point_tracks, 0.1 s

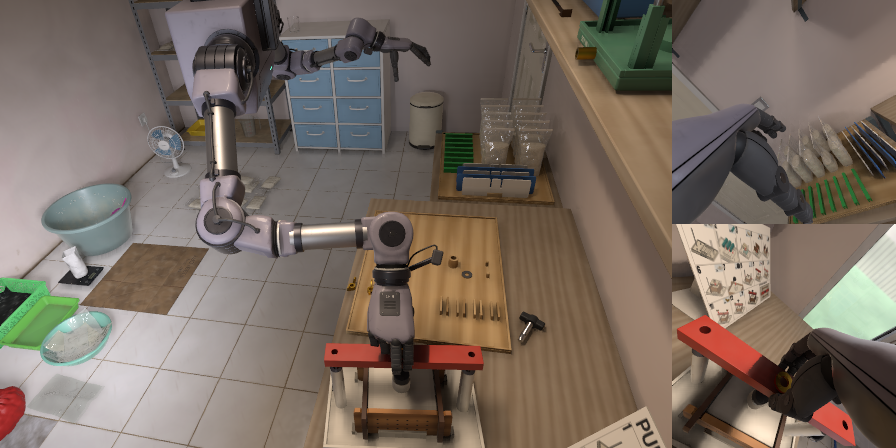R 118 233 798, 9 79 60, -9 61 -79, 32, tips 15 24 124, 23 70 125, 5 71 126, -12 43 56, -28 40 51. L 261 -529 1522, 50 70 51, -87 37 34, 96, tips 15 12 123, 26 -105 124, 5 -106 125, -16 -106 122, -40 -102 103. Base. Camera 872, -8 -79 -61
0: (400.3, 307.4, 0.726)
1: (400.3, 340.7, 0.818)
2: (401.1, 364.8, 0.778)
3: (0.015, 0.024, 0.124)
4: (0.023, 0.070, 0.125)
5: (0.005, 0.071, 0.126)
6: (-0.012, 0.043, 0.056)
7: (-0.028, 0.040, 0.051)
10: (395.9, 37.3, 1.461)
11: (395.5, 77.4, 1.542)
12: (426.6, 60.9, 1.503)
13: (0.015, 0.012, 0.123)
14: (0.026, -0.105, 0.124)
15: (0.005, -0.106, 0.125)
16: (-0.016, -0.106, 0.122)
17: (-0.040, -0.102, 0.103)
base: (0.000, 0.000, 0.000)

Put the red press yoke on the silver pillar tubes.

0: (400.9, 308.6, 0.727)
1: (400.5, 345.2, 0.814)
2: (401.0, 362.2, 0.785)
3: (0.020, 0.063, 0.108)
4: (0.021, 0.050, 0.119)
5: (0.005, 0.051, 0.118)
10: (395.9, 37.4, 1.460)
11: (395.5, 77.4, 1.541)
12: (426.7, 60.9, 1.502)
